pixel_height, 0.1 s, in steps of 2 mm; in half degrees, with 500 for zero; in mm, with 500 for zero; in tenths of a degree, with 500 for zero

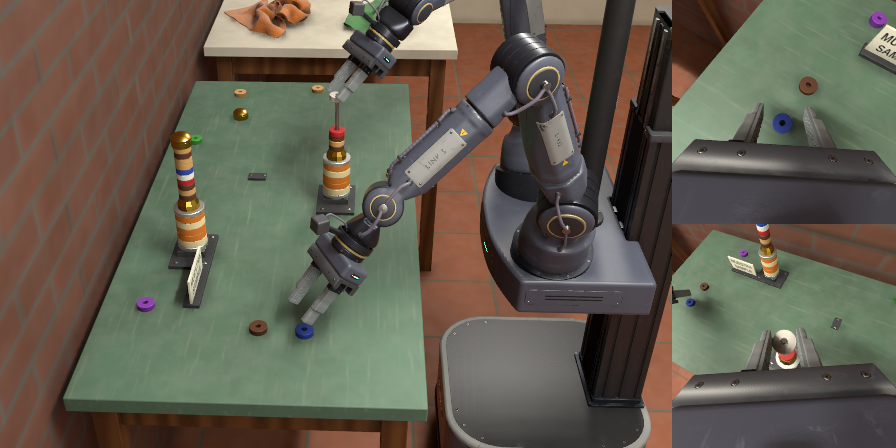R 1 745 1578, -64 69 -33, -46 0 89, 31. L -59 939 1147, -60 75 -27, -41 0 91, 51. Base. Camera 1760, 0 56 83, 100 0 0

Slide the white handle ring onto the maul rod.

R336096502503500494470 L303311405 B500500500
